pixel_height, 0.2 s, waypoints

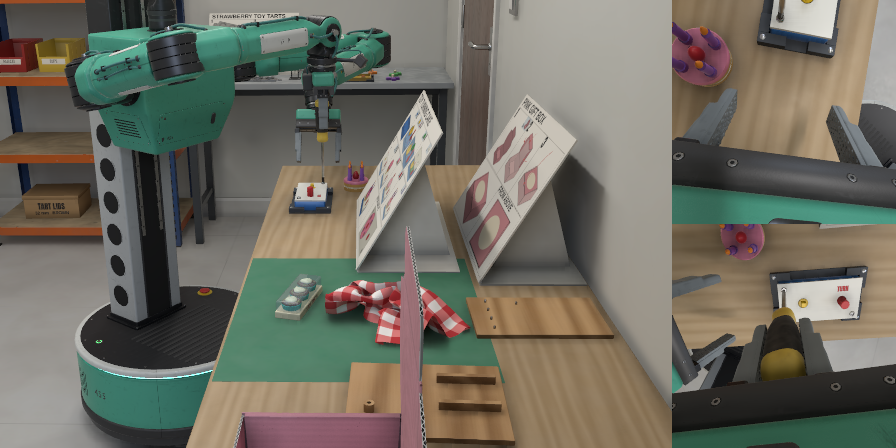R -35 402 1846, 0 100 0, 8 0 -100, 29. L -50 514 1946, -2 87 -50, -100 0 3, 86. Base. Camera 582, 0 34 94, 100 1 0

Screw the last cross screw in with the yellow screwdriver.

R322123177500554500472 L317156068 B500500500
